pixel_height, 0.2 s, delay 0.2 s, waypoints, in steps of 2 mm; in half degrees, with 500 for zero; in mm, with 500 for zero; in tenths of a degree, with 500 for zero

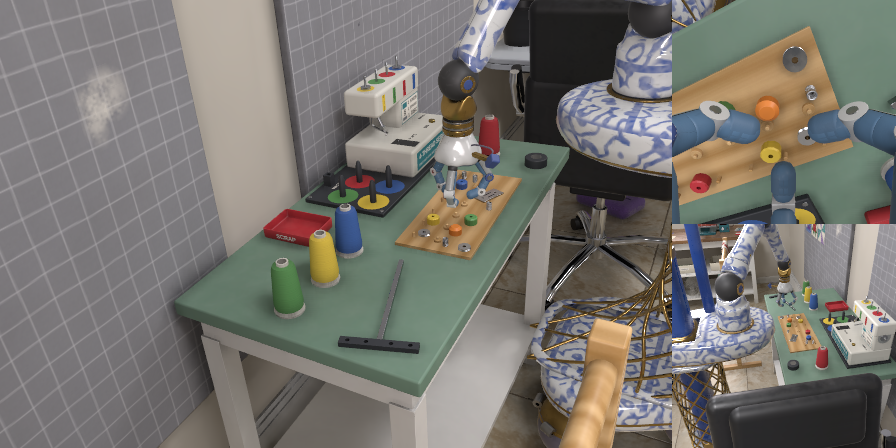R 189 623 1143, -1 100 0, -100 -1 -10, 36, tips 0 -26 132, 23 13 132, -22 12 133. Base. Camera 1470, -5 50 87, 100 10 0

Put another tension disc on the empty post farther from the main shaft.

R466228398500503500499t500500500i500500500m500500500 B500500500
